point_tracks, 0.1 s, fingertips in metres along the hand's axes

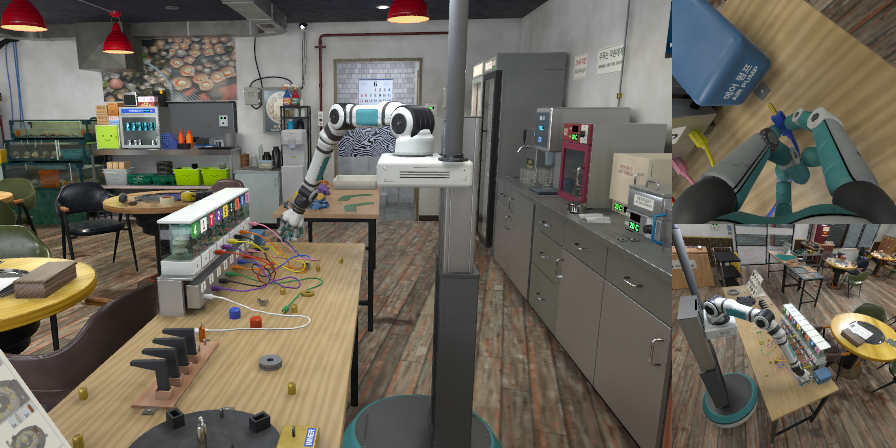R -239 63 2335, -48 81 35, 81 56 -18, 39, tips 0 28 100, 11 0 143, 16 22 108, -16 22 108, -13 -1 143. Base. Camera 1418, -1 -98 -21
0: (293.6, 215.3, 2.293)
1: (276.5, 233.4, 2.340)
2: (286.8, 240.7, 2.330)
3 thumb: (0.000, 0.028, 0.100)
4 index: (0.011, 0.000, 0.143)
5 middle: (0.016, 0.022, 0.108)
6 ring: (-0.016, 0.022, 0.108)
7 little: (-0.013, -0.001, 0.143)
base: (0.000, 0.000, 0.000)

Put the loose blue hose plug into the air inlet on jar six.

0: (294.2, 223.2, 2.300)
1: (277.4, 241.0, 2.350)
2: (287.5, 248.3, 2.338)
3 thumb: (0.000, 0.028, 0.099)
4 index: (-0.002, 0.000, 0.135)
5 middle: (0.015, 0.022, 0.109)
7 little: (0.001, 0.000, 0.136)
